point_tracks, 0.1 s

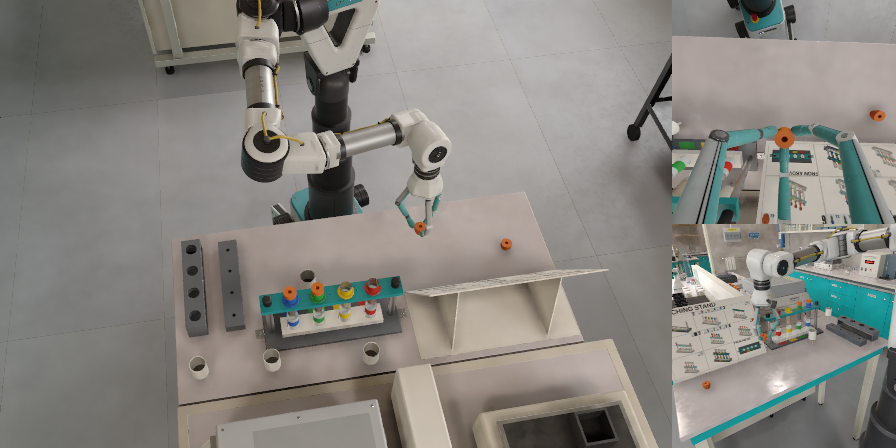R 215 6 1764, 2 63 77, 95 24 -22, 24, tips 0 -17 199, 16 10 199, -17 10 199. Base. Camera 1624, 1 -56 -83
0: (422.7, 194.3, 1.671)
1: (410.6, 223.4, 1.769)
2: (427.3, 227.5, 1.759)
3: (0.000, -0.017, 0.199)
4: (0.016, 0.010, 0.199)
5: (-0.017, 0.010, 0.199)
base: (0.000, 0.000, 0.000)

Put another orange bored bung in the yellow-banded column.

0: (405.1, 203.4, 1.630)
1: (396.5, 234.5, 1.724)
2: (407.9, 237.3, 1.718)
3: (0.000, -0.007, 0.196)
4: (0.003, 0.002, 0.194)
5: (-0.003, 0.002, 0.195)
